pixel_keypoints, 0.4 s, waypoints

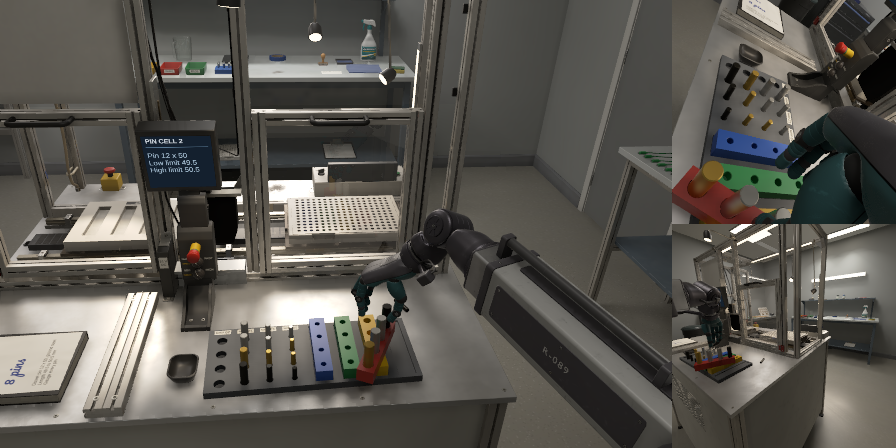R 80 173 1065, -4 89 46, -94 -19 30, 42, tips 15 19 122, 21 76 123, 4 76 123, -13 77 119, -27 78 107. Base. Camera 1718, 2 -87 -49

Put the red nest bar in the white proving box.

R544593533557672532525660532t500500500i500500500m500500500r500500500l500500500 B500500500
